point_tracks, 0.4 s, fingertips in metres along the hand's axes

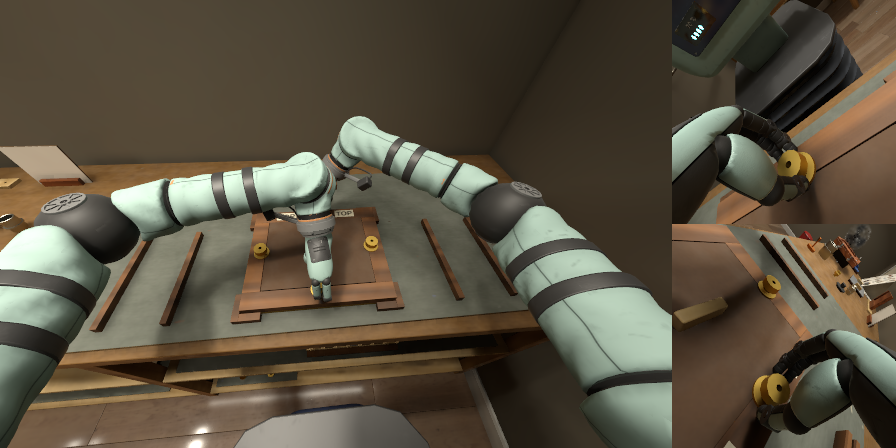R -51 -30 565, -1 66 75, -98 15 -14, 33, tips 12 17 104, 20 62 105, 6 62 105. L -33 119 435, -2 66 75, -28 -72 63, 21, tips 12 -22 104, 20 -56 105, 5 -55 105. Base. Camera 461, 2 -66 -75
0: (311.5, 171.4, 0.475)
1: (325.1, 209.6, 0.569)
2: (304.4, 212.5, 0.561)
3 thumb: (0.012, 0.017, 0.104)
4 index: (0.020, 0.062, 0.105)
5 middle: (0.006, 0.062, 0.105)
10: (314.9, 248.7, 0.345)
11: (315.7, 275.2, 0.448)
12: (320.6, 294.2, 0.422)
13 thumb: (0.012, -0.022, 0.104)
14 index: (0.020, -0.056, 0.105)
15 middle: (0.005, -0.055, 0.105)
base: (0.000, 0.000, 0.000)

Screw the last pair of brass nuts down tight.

0: (310.6, 171.7, 0.475)
1: (322.0, 206.5, 0.577)
2: (305.1, 216.0, 0.554)
3 thumb: (0.012, 0.016, 0.104)
10: (314.7, 249.3, 0.345)
11: (316.6, 278.8, 0.443)
12: (318.0, 291.3, 0.426)
13 thumb: (0.014, -0.034, 0.101)
14 index: (0.019, -0.048, 0.103)
15 middle: (0.005, -0.049, 0.103)
